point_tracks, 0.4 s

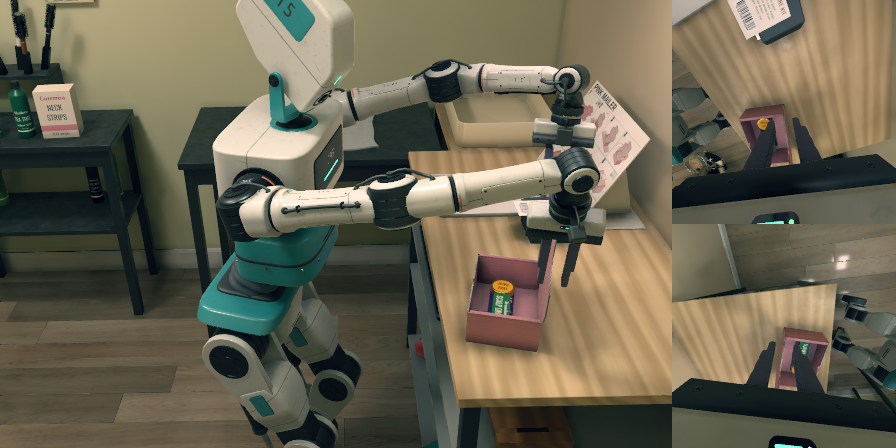R 410 100 1353, 6 72 69, -97 -13 22, 32. L 494 -68 1624, -5 94 34, 97 13 -22, 32. Base. Camera 1031, -3 -85 -52
0: (562.2, 230.4, 1.271)
1: (566.3, 277.8, 1.348)
2: (537.8, 273.9, 1.359)
10: (561.2, 141.5, 1.583)
11: (564.8, 194.6, 1.618)
12: (541.0, 191.8, 1.629)
base: (0.000, 0.000, 0.000)

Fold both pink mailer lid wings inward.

0: (559.8, 238.5, 1.285)
1: (564.1, 285.1, 1.361)
2: (536.0, 281.0, 1.373)
10: (560.8, 150.7, 1.589)
11: (564.2, 203.5, 1.624)
12: (540.5, 200.5, 1.635)
base: (0.000, 0.000, -0.001)
